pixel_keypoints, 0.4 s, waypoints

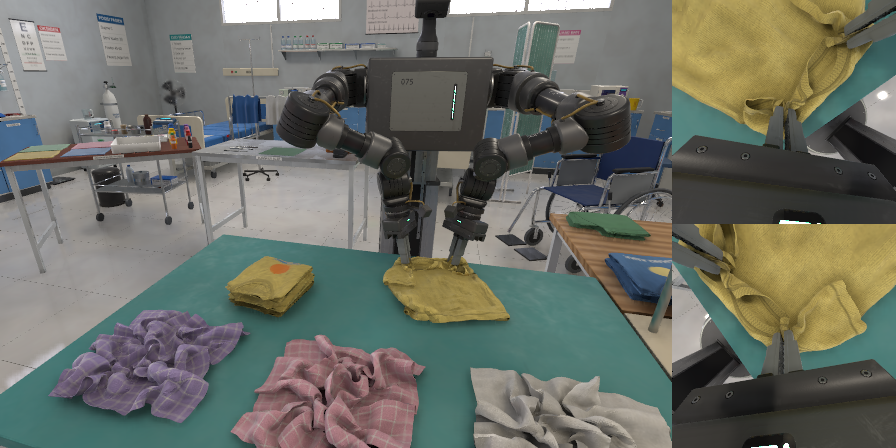R 189 92 1014, 20 96 22, -53 29 -80, 3. L 317 95 1008, -22 94 25, -41 -32 85, 5. Base. Camera 1277, 0 -93 -37

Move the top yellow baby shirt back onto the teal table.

R561487506569549503567552510 L628489505614551502618554509 B500500500
